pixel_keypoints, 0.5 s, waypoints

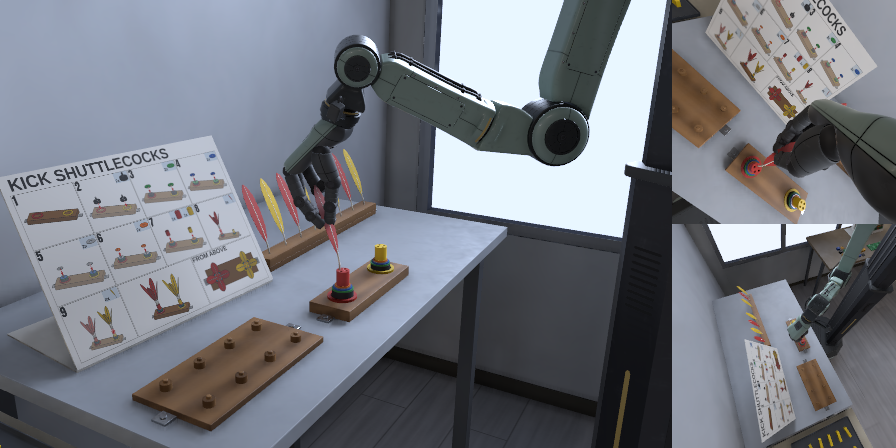R -18 -14 1130, 28 93 24, -87 14 47, 0, tips 21 50 148, 31 65 150, 10 63 149, -13 51 68. Base. Camera 1344, 1 -95 -31

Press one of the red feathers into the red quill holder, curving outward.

R469388500494488501484490500t503525489i497487495m497488494r500500500 B500500500
